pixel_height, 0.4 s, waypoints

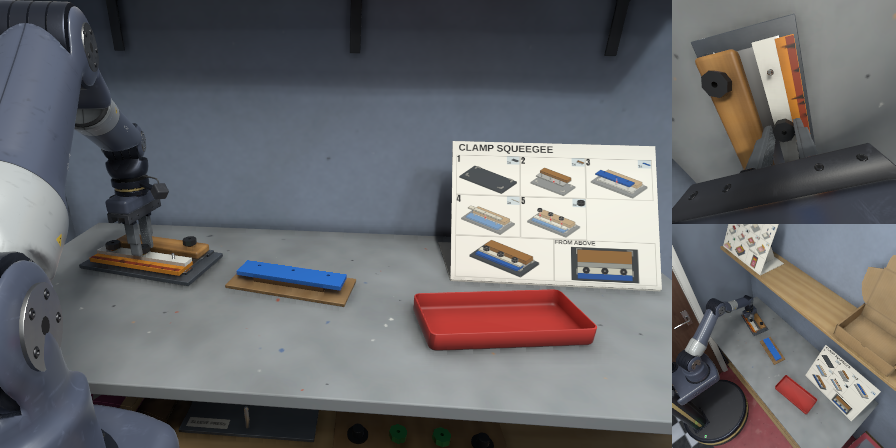R -411 402 842, 0 100 0, -20 0 -98, 29. Base. Camera 458, 0 38 92, 100 -1 0

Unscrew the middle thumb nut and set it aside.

R141246054499393500496 B500500500
